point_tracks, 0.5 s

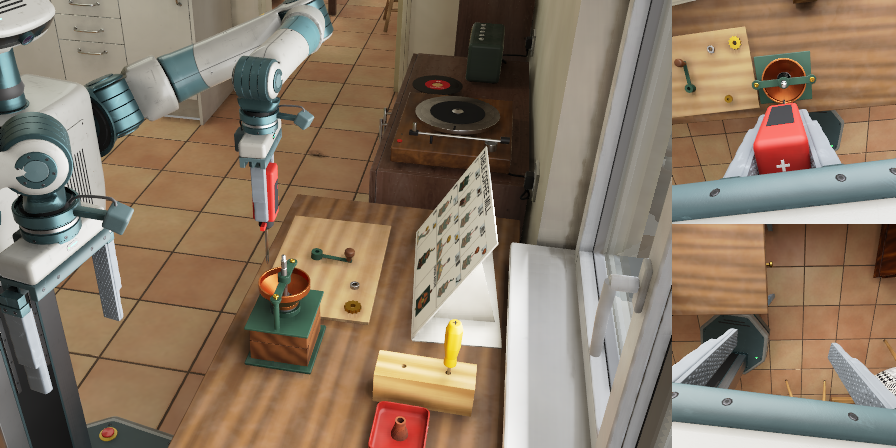R -313 145 917, -1 84 54, -36 50 -79, 128. L -134 -31 1425, 0 84 54, -16 53 -83, 42. Base. Camera 1080, 1 -84 -54
0: (58.9, 262.3, 0.852)
1: (113.6, 306.9, 0.975)
2: (36.1, 383.2, 0.859)
10: (260.6, 149.9, 1.359)
11: (259.9, 215.3, 1.399)
12: (267.7, 198.4, 1.450)
base: (0.000, 0.000, 0.000)

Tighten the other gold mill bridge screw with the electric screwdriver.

0: (58.3, 263.1, 0.852)
1: (113.3, 307.5, 0.975)
2: (35.8, 384.1, 0.858)
10: (269.2, 168.5, 1.300)
11: (268.9, 234.2, 1.344)
12: (274.9, 220.1, 1.384)
